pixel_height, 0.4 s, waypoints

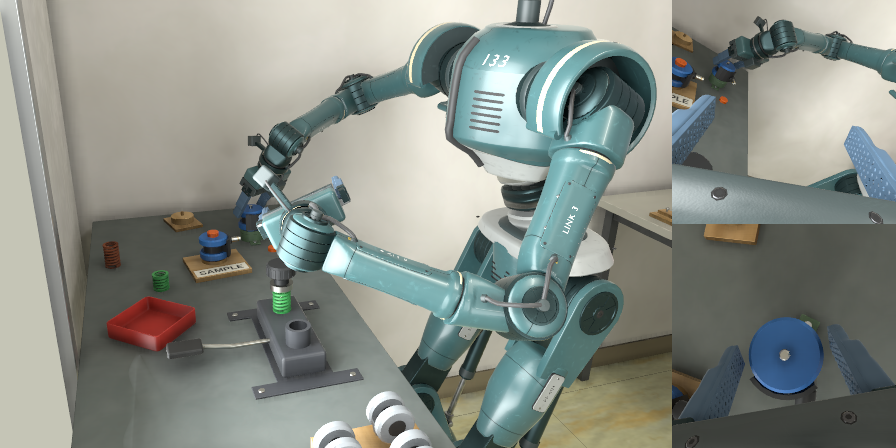R -194 496 1376, -44 85 29, 57 1 82, 72. L -49 322 933, -7 7 99, 90 -42 10, 110. Base. Camera 574, 1 36 93, 100 -1 0

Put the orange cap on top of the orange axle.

R250200093500500500501 B499500500
